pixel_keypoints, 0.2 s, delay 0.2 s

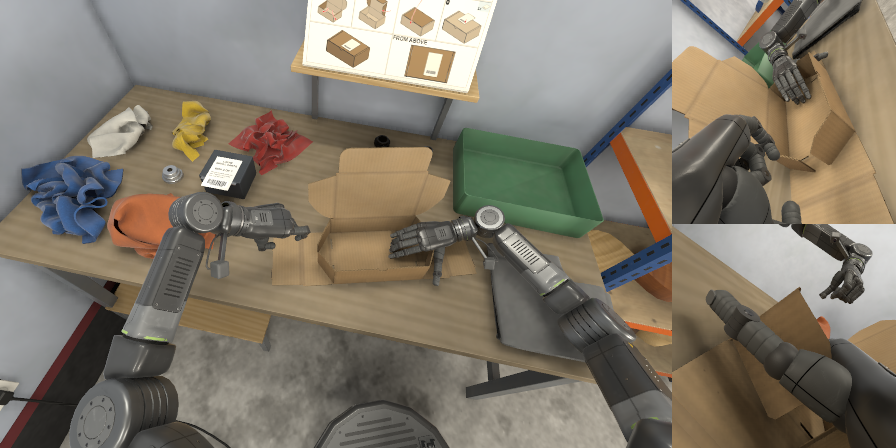R 196 80 855, -57 38 73, -79 -2 -61, 32, tips 115 53 52, 22 106 124, 3 95 125, -13 87 121, -29 103 103. L -113 43 697, 12 40 91, -96 28 0, 28, tips 16 -17 107, 16 -77 108, 6 -43 74, -10 -40 66, -22 -39 60. Base. Camera 734, 6 -55 -83

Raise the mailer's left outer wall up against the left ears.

R602523514572546508563547514t500500499i501502499m500500499r500500500l501501500 L418500559426535547443532546t500500500i499500500m500500500r500500500l500500500 B500500500
